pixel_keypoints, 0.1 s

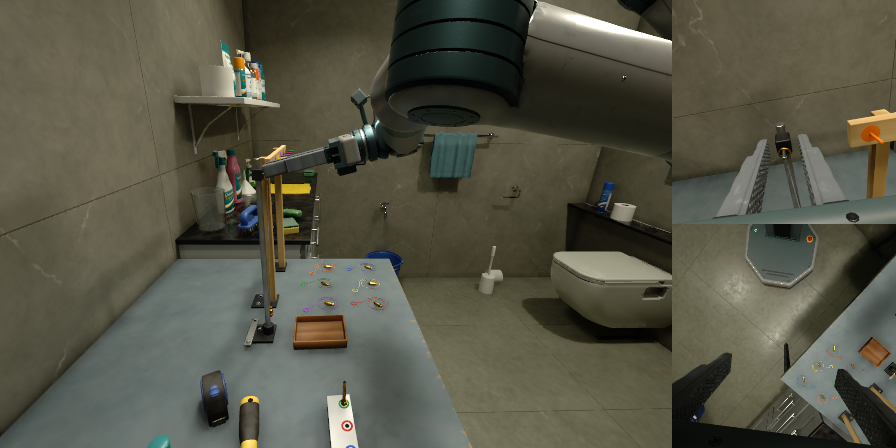R 380 -363 718, -1 94 34, -82 18 -55, 128. L -124 -107 599, -97 25 4, -4 -31 95, 36. Camera 1315, 2 -94 -34

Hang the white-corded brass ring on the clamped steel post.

R672175500678270500644261500 L500391500443411500438417500
